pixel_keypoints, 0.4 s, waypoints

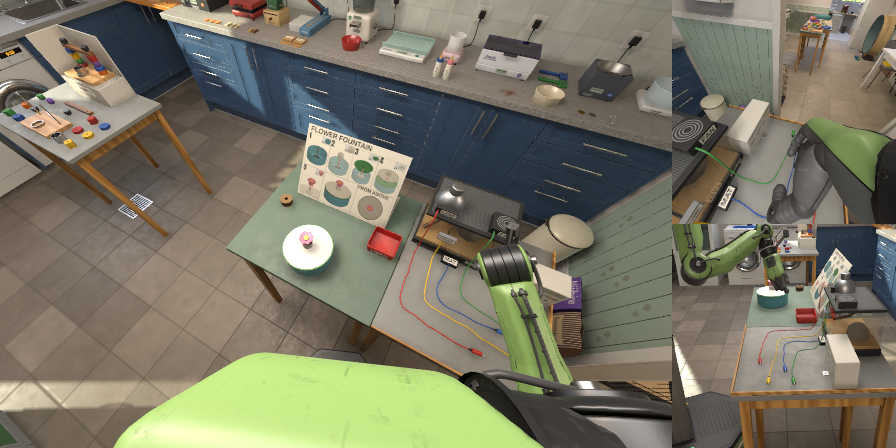R 395 132 624, 1 7 100, 84 54 -5, 28, tips 17 17 107, 16 77 107, 6 44 74, -10 41 66. Base. Camera 858, 0 -54 -84

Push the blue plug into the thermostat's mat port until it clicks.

R688587500644568500661583500t500500500i500500500m500500499r500500500 B504500481
